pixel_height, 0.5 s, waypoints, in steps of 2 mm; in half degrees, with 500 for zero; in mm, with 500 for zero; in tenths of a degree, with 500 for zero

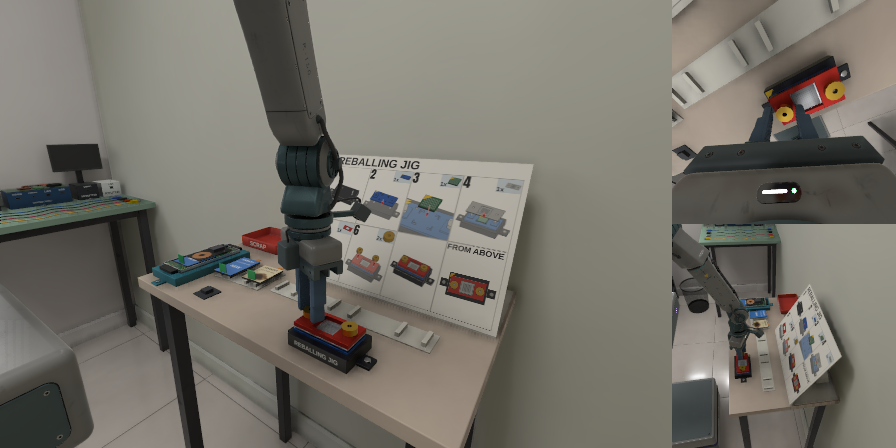R -39 263 445, 0 100 0, 53 0 -85, 32. Base. Camera 1118, 0 28 96, 100 0 0

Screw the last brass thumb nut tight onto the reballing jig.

R310306428500500500483
